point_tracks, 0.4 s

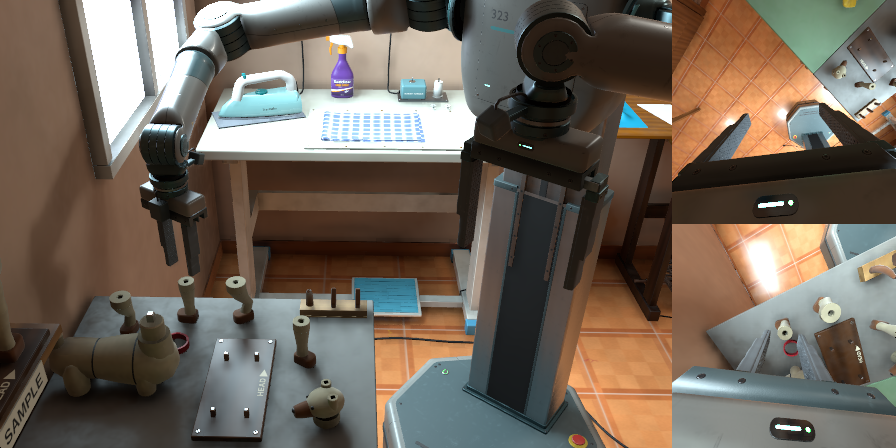R -303 78 1358, 1 85 53, 82 30 -49, 50. L 217 37 821, 0 85 53, -77 -33 54, 128. Base. Camera 920, 0 -85 -52
0: (173.5, 210.3, 1.294)
1: (169.1, 256.6, 1.375)
2: (194.4, 268.2, 1.340)
10: (530.9, 164.0, 0.758)
11: (462.3, 232.8, 0.861)
12: (575.7, 277.1, 0.781)
base: (0.000, 0.000, 0.000)

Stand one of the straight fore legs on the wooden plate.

0: (174.3, 213.3, 1.297)
1: (169.6, 259.4, 1.378)
2: (194.9, 271.1, 1.343)
10: (531.1, 163.7, 0.758)
11: (462.5, 232.6, 0.861)
12: (575.9, 276.9, 0.781)
